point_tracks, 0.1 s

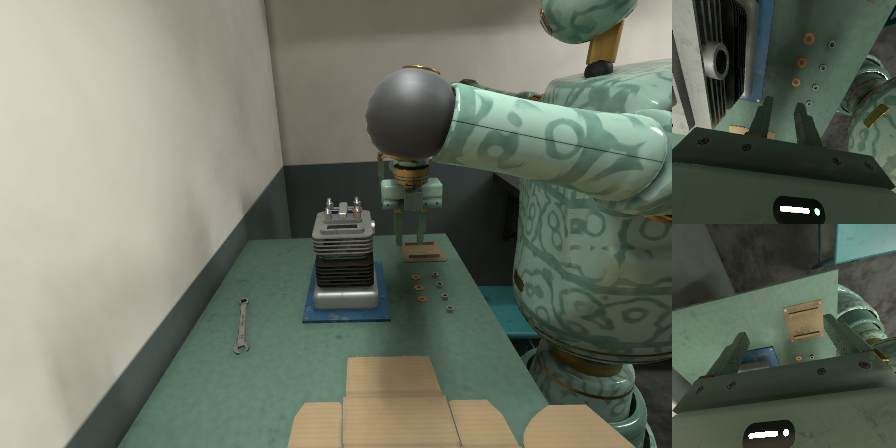R 187 -120 988, 6 92 38, 100 -4 -6, 104. L 150 30 719, 6 92 38, 100 -3 -6, 31. Base. Camera 458, -6 -92 -38
0: (401.8, 137.0, 0.943)
1: (379.2, 181.5, 0.992)
2: (423.6, 179.3, 0.985)
10: (410.0, 180.8, 0.673)
11: (421.1, 237.1, 0.718)
12: (396.0, 237.9, 0.721)
base: (0.000, 0.000, 0.000)

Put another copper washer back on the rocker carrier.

0: (401.7, 137.1, 0.943)
1: (379.2, 181.5, 0.992)
2: (423.6, 179.3, 0.985)
10: (417.2, 204.2, 0.689)
11: (427.7, 257.8, 0.733)
12: (403.1, 258.5, 0.737)
